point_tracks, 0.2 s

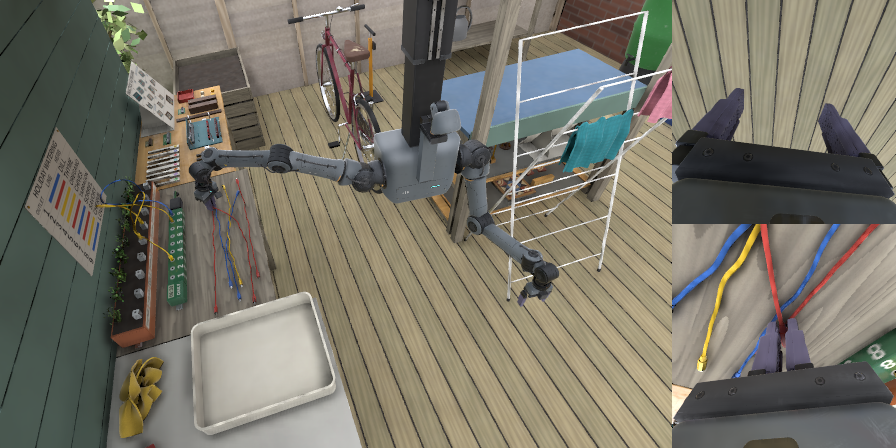R -560 -79 1704, -3 63 78, -45 68 -57, 12. L 865 337 1679, 9 67 74, 98 -21 7, 94. Base. Camera 1976, -9 -67 -74
0: (204.0, 186.6, 1.611)
1: (212.6, 203.1, 1.714)
2: (208.1, 207.7, 1.695)
10: (538.8, 284.1, 1.590)
11: (542.5, 296.3, 1.683)
12: (518.3, 302.0, 1.674)
base: (0.000, 0.000, 0.000)

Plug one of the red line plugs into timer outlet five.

0: (203.3, 183.7, 1.597)
1: (210.6, 201.9, 1.694)
2: (207.4, 204.7, 1.682)
10: (538.8, 284.1, 1.590)
11: (542.5, 296.3, 1.683)
12: (518.3, 301.9, 1.674)
